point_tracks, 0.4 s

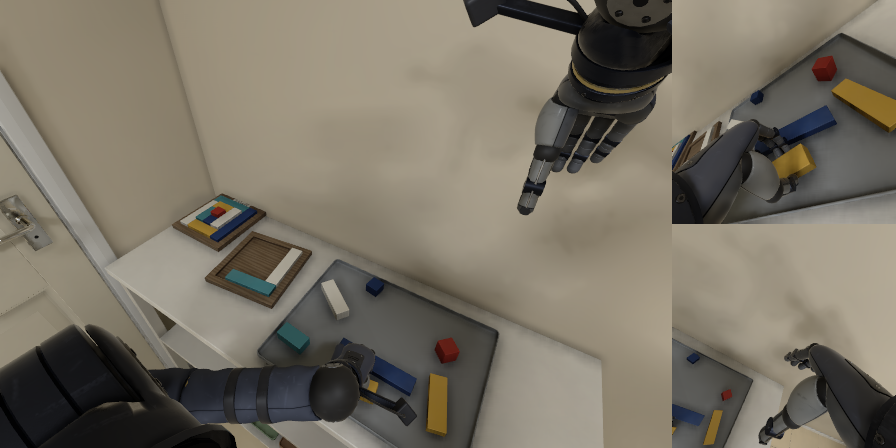R 232 -51 361, 0 77 63, 60 -50 62, 96, tips 15 -12 123, 21 106 124, 4 106 125, -13 107 122, -28 104 102. L 48 324 643, 0 76 65, -35 61 -71, 31, tips 15 -23 124, 24 -69 125, 6 -70 125, -10 -40 60, -21 -40 54. Base. Camera 1492, 0 -77 -63
0: (592.9, 63.0, 0.284)
1: (526.7, 201.9, 0.325)
2: (548.1, 158.9, 0.396)
3: (0.015, -0.012, 0.123)
4: (0.021, 0.106, 0.124)
5: (0.004, 0.106, 0.125)
6: (-0.013, 0.107, 0.122)
7: (-0.028, 0.104, 0.102)
10: (361.6, 353.3, 0.565)
11: (354.8, 395.1, 0.624)
12: (362.3, 370.7, 0.661)
13: (0.015, -0.023, 0.124)
14: (0.024, -0.069, 0.125)
15: (0.006, -0.070, 0.125)
16: (-0.010, -0.040, 0.060)
17: (-0.021, -0.040, 0.054)
base: (0.000, 0.000, 0.000)

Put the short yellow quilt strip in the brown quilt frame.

10: (357.2, 336.5, 0.549)
11: (351.9, 377.4, 0.614)
12: (357.4, 360.2, 0.640)
13: (0.016, -0.035, 0.122)
14: (0.023, -0.063, 0.124)
15: (0.006, -0.064, 0.123)
16: (-0.010, -0.041, 0.057)
17: (-0.021, -0.041, 0.052)
